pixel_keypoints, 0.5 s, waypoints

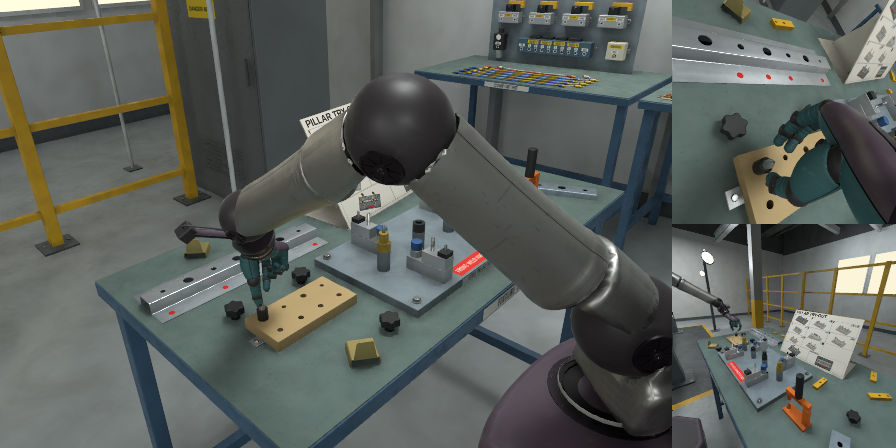R -138 123 951, 3 90 44, 0 -44 90, 30, tips 15 24 124, 24 69 125, 7 70 125, -10 40 66, -21 39 60. Base. Camera 591, -4 -89 -45

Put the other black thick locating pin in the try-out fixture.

R420542520425634526427618512t500507500i500491500m500491500r500500500l500501499 B500500500
